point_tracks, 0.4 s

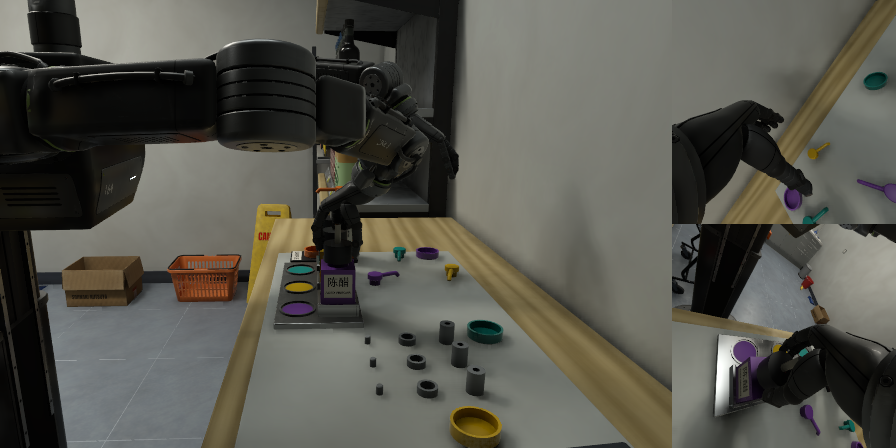R 3 37 787, -1 97 25, -81 -15 57, 54, tips 13 6 104, 20 72 105, 5 73 105, -8 34 56, -18 33 50. L 179 -101 940, 0 97 24, -96 -7 28, 81, tips 13 10 103, 18 -89 104, 3 -90 105, -11 -90 102, -24 -88 86. Base. Camera 1217, 0 -97 -24
0: (337.7, 173.5, 0.758)
1: (355.7, 249.7, 0.766)
2: (319.4, 241.7, 0.808)
3: (0.013, 0.006, 0.104)
4: (0.020, 0.072, 0.105)
5: (0.005, 0.073, 0.105)
6: (-0.008, 0.034, 0.056)
7: (-0.018, 0.033, 0.050)
10: (428.3, 109.6, 0.911)
11: (400.1, 171.0, 0.954)
12: (451.6, 172.9, 0.926)
13: (0.013, 0.010, 0.103)
14: (0.018, -0.089, 0.104)
15: (0.003, -0.090, 0.105)
16: (-0.011, -0.090, 0.102)
17: (-0.024, -0.088, 0.086)
base: (0.000, 0.000, 0.000)

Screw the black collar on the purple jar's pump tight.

0: (337.6, 173.1, 0.758)
1: (357.0, 248.8, 0.768)
2: (318.3, 242.0, 0.805)
6: (-0.009, 0.034, 0.055)
10: (428.0, 109.5, 0.911)
11: (399.8, 170.9, 0.954)
12: (451.3, 172.9, 0.925)
